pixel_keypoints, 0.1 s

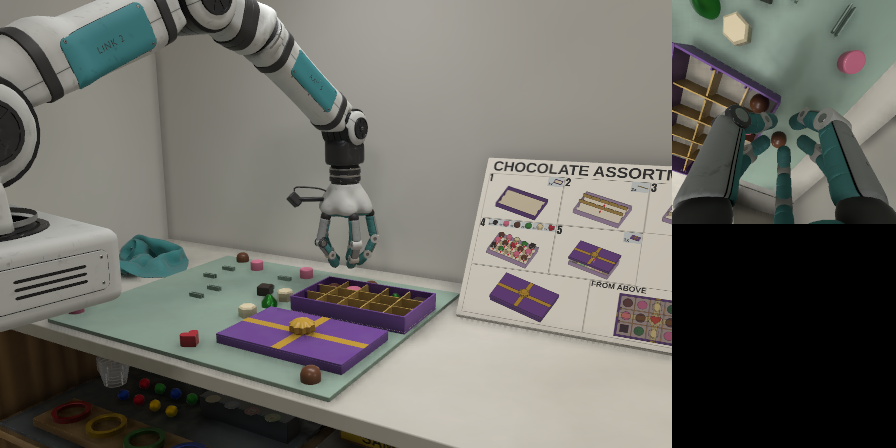R 20 67 1233, 2 98 21, 80 -14 58, 34, tips 0 -26 146, 23 -8 146, 14 20 145, -14 20 146, -25 -8 145. Base. Camera 401, -1 -98 -21

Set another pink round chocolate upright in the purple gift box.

R488454534479546529500537536t500499501i503499501m501502501r498503501l499499501 B500500500
